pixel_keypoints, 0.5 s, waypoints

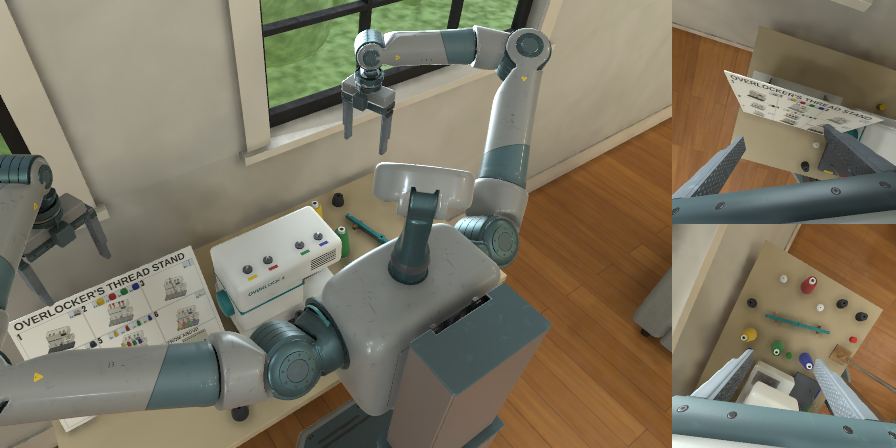R 77 -219 1322, 0 68 74, 81 44 -40, 99. L -518 101 1000, -3 69 72, 51 -61 60, 128. Base. Camera 1204, 3 -69 -72

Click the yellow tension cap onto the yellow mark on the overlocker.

R476361542474399542486429537 L219514500
